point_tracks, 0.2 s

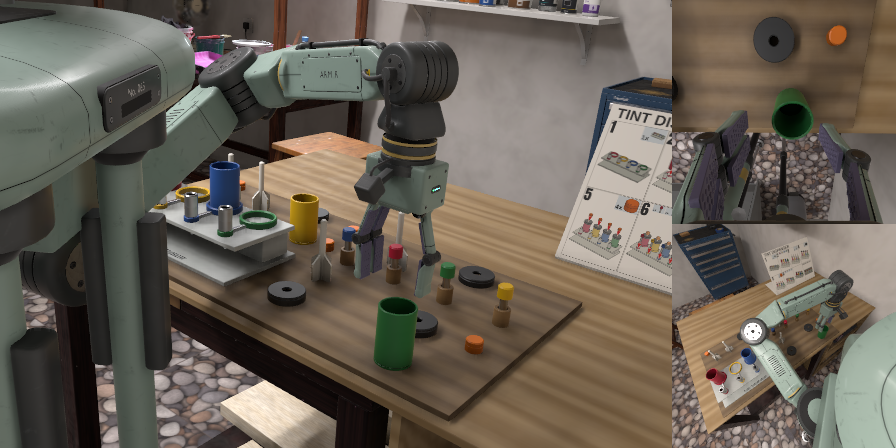R 73 60 867, -7 93 37, 77 28 -58, 70. Base. Camera 498, 6 -93 -36
0: (404.4, 179.4, 0.823)
1: (365.7, 260.2, 0.893)
2: (424.9, 283.8, 0.841)
base: (0.000, 0.000, 0.000)

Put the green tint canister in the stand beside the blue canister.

0: (410.5, 183.4, 0.816)
1: (371.7, 265.1, 0.886)
2: (431.8, 288.6, 0.834)
